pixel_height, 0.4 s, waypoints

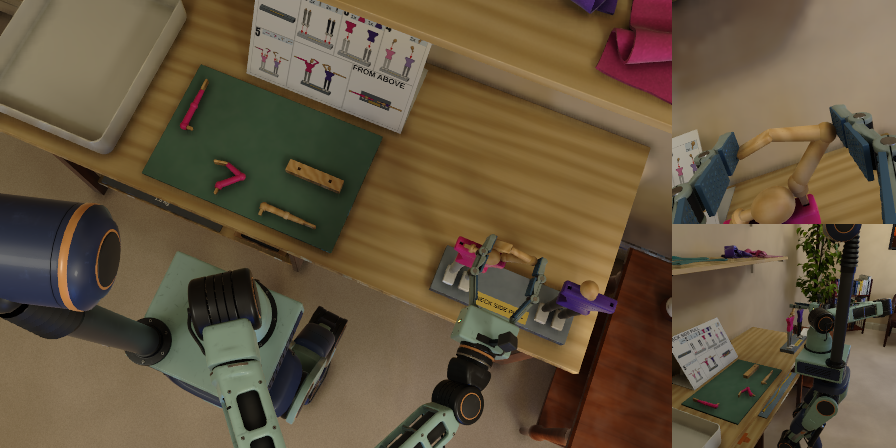R 325 1144 258, 42 1 91, 90 9 -42, 87. Base. Camera 1481, 0 96 27, 100 0 0

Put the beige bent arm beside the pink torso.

R512256330500500500491 B500500500
